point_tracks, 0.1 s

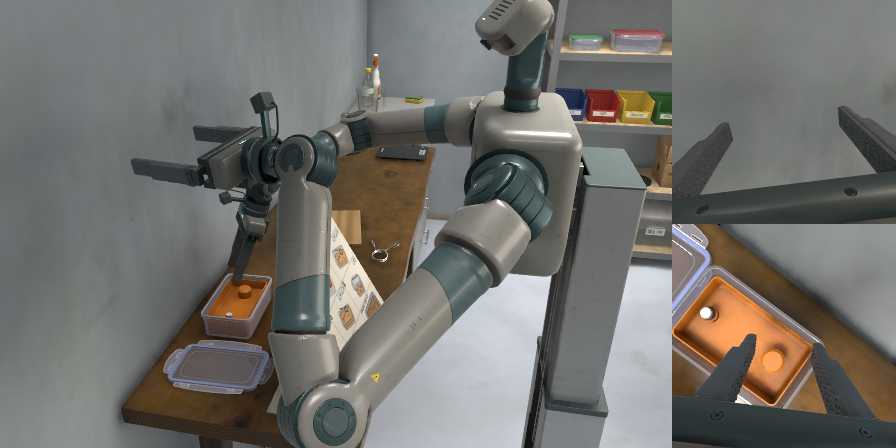R -263 119 1565, -33 89 32, -30 -42 86, 66. L -262 -120 959, -85 -14 50, 50 -47 72, 128. Base. Camera 907, -2 -90 -44
0: (247.2, 227.8, 1.526)
1: (236.8, 276.7, 1.528)
2: (231.9, 260.8, 1.602)
10: (228.8, 154.8, 0.900)
11: (201.9, 131.4, 1.013)
12: (137.0, 167.0, 0.906)
base: (0.000, 0.000, 0.000)

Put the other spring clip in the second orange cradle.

0: (257.5, 223.6, 1.551)
1: (243.7, 270.4, 1.559)
2: (245.4, 254.3, 1.636)
10: (228.9, 154.7, 0.900)
11: (202.0, 131.4, 1.013)
12: (137.1, 166.9, 0.906)
